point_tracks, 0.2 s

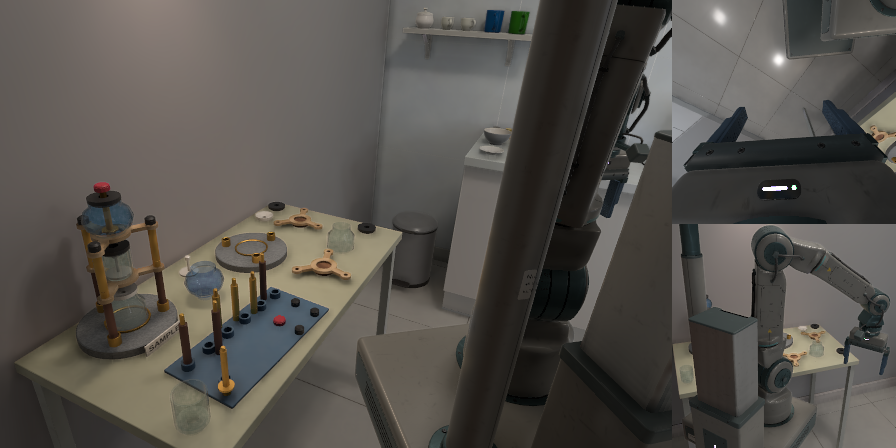R 468 -22 861, -4 90 44, -97 6 -22, 110. Base. Camera 622, 4 -90 -44
0: (597.8, 150.6, 0.809)
1: (607.6, 209.4, 0.875)
2: (549.9, 213.4, 0.846)
base: (0.000, 0.000, 0.000)

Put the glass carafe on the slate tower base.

0: (597.8, 150.6, 0.809)
1: (607.7, 209.4, 0.876)
2: (550.0, 213.3, 0.847)
base: (0.056, -0.002, -0.096)
